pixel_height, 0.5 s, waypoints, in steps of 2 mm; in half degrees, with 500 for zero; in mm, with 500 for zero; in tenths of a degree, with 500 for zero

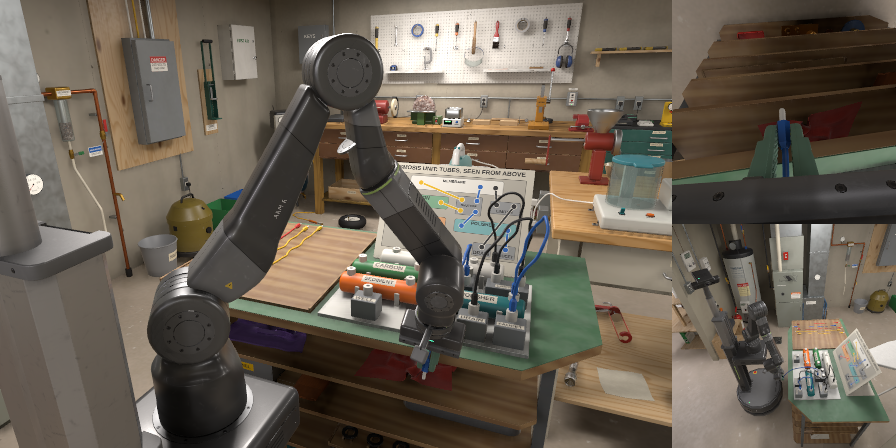R 166 564 763, 1 93 36, -93 -12 34, 12. Base. Camera 1445, -1 33 94, 100 2 0

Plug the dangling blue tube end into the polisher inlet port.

R429317488497511498488 B500500500
